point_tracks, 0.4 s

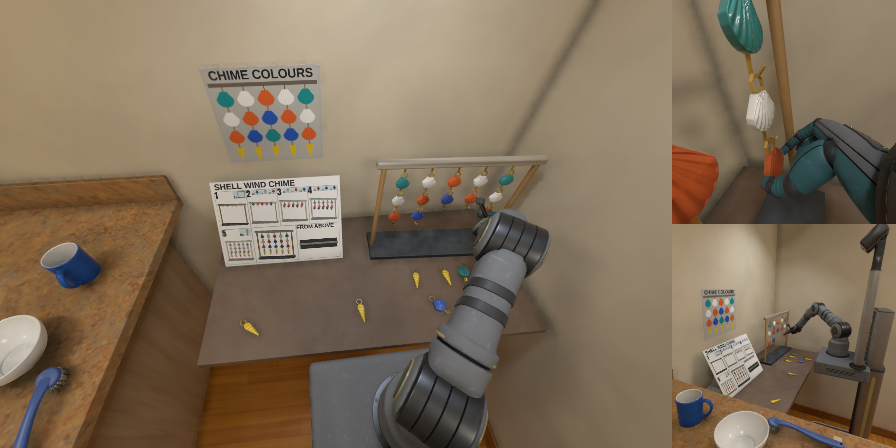R 510 -33 898, -2 -19 98, 100 -5 1, 23, tips 13 15 104, 12 64 105, 6 37 57. Base. Head -7 49. Camera 820, 0 -66 -75
0: (510.1, 219.7, 0.781)
1: (480.1, 213.6, 0.898)
2: (492.6, 213.0, 0.899)
3: (0.013, 0.015, 0.104)
4: (0.012, 0.064, 0.105)
5: (0.006, 0.037, 0.057)
base: (0.000, 0.000, 0.000)
head: (-0.118, 0.848)

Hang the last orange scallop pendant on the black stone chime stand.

0: (510.1, 219.8, 0.781)
1: (479.8, 213.7, 0.898)
2: (492.8, 213.1, 0.899)
3: (0.013, 0.014, 0.104)
4: (0.012, 0.065, 0.105)
